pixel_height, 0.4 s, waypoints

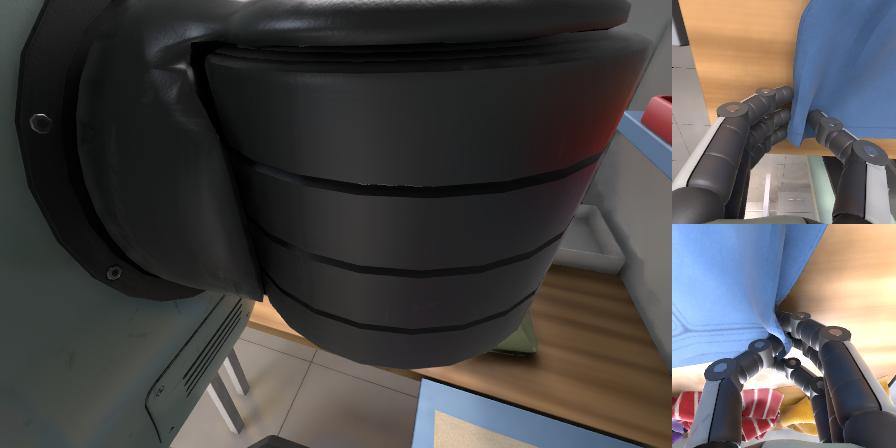R -178 461 723, 1 99 14, -94 -4 35, 0, tips 0 -9 143, 23 -3 144, 0 9 148, -23 -12 139. L -354 464 504, 1 100 1, 94 -1 -35, 14, tips 0 32 144, 23 0 147, 0 0 147, -23 -2 146. Base. Camera 482, -3 58 82, 100 5 0

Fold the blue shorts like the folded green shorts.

R280210020t500526484i500489493m500476489r500499498 L188269015500500501486t500467488i500515491m500515491r500515492 B500499500
